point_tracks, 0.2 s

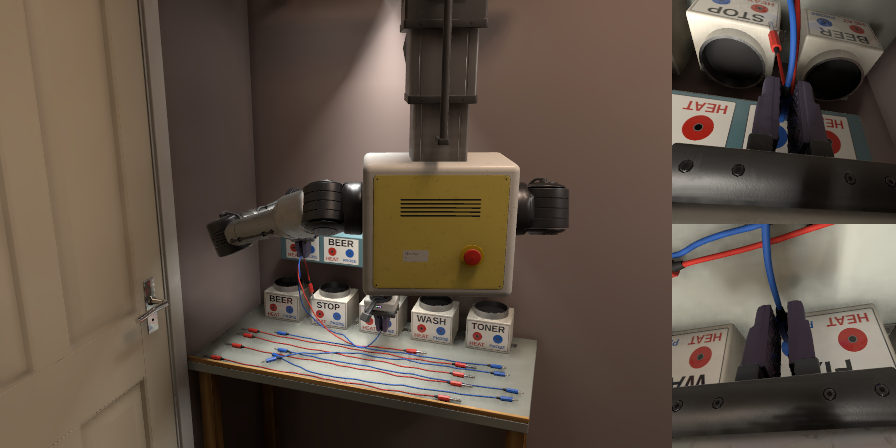R 144 311 1836, 9 90 43, -94 -8 35, 10. L -102 89 1902, 5 93 36, -94 -8 34, 11. Base. Camera 838, -1 -97 -26
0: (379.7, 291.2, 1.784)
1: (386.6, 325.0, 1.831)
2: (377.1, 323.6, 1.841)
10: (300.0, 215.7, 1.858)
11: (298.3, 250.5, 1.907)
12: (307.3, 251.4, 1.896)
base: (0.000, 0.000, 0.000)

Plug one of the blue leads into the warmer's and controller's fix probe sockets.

0: (380.6, 292.9, 1.794)
1: (385.7, 326.2, 1.843)
2: (379.5, 325.3, 1.850)
10: (301.4, 214.8, 1.867)
11: (301.5, 249.5, 1.915)
12: (307.2, 250.1, 1.908)
